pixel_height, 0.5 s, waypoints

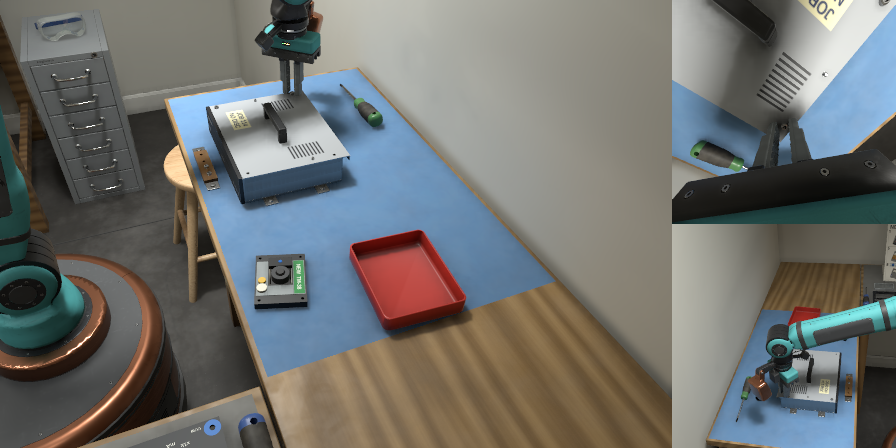R -78 559 1049, 0 100 0, -94 0 33, 15. Camera 633, 2 67 74, 100 -3 0

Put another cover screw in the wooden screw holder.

R291087074500640500500
